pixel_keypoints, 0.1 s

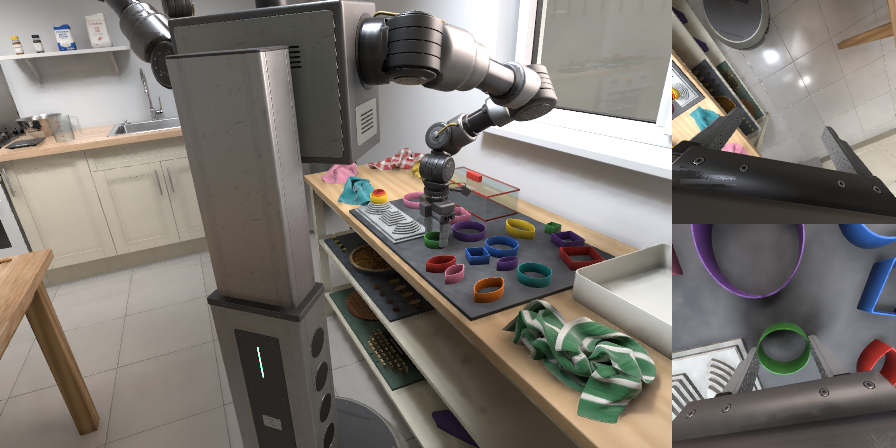R 288 39 1228, 8 91 41, 35 36 -87, 66. L -447 -451 1325, 8 91 40, -92 -9 38, 110. Base. Camera 589, -8 -91 -40

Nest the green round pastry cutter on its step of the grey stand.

R599459499591509496605524502 L348220500 B500500500
